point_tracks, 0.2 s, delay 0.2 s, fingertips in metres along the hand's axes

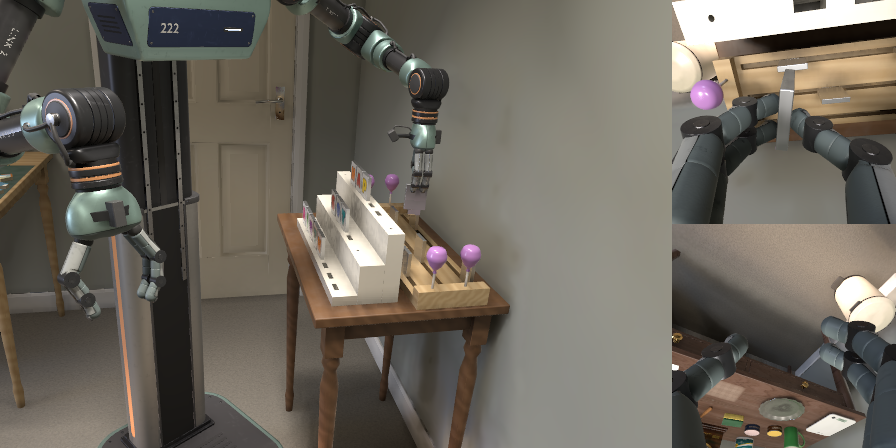R -283 97 702, 9 97 23, 68 -23 70, 56, tips 0 -37 145, 12 36 146, -12 36 146. L 195 -94 1279, -6 94 33, -6 -34 94, 5, tips 0 12 145, 12 -10 147, -12 -11 147. Base. Camera 630, 6 -93 -37
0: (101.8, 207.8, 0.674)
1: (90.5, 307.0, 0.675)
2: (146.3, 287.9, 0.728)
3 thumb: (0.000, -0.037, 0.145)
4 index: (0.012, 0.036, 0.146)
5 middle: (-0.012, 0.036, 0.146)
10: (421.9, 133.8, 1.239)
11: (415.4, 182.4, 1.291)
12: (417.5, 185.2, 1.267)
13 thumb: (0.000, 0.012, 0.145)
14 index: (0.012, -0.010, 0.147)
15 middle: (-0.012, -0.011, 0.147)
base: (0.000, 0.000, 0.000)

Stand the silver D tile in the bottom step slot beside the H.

0: (101.7, 207.9, 0.674)
1: (90.3, 307.1, 0.675)
2: (146.3, 287.9, 0.728)
4 index: (0.012, 0.037, 0.146)
5 middle: (-0.012, 0.037, 0.146)
10: (388.8, 131.5, 1.185)
11: (382.4, 182.8, 1.234)
12: (388.2, 184.8, 1.219)
13 thumb: (0.000, 0.001, 0.140)
14 index: (0.012, -0.001, 0.143)
15 middle: (-0.012, -0.004, 0.144)
